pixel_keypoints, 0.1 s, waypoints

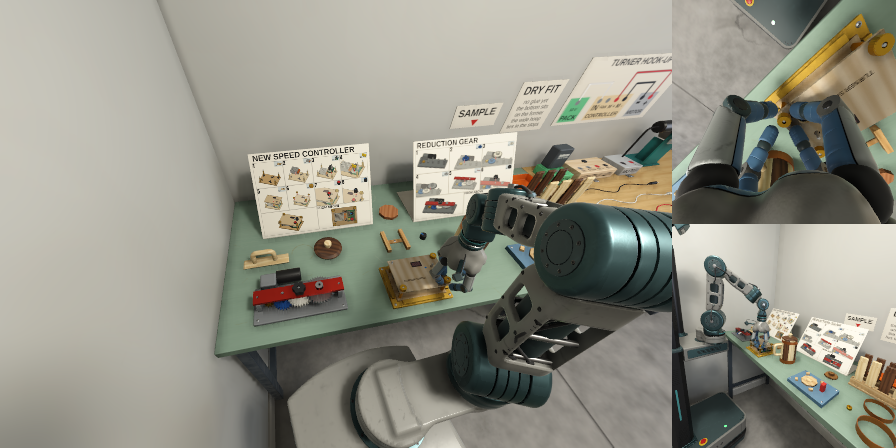R 323 154 714, 0 70 72, -24 -70 68, 30, tips 0 -24 157, 24 0 157, 0 24 158, -25 0 158. Base. Camera 698, 0 -70 -71

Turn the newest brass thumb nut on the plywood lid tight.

R626540500620589502602569498t500500500i502500500m500500500r499500500 B500500500
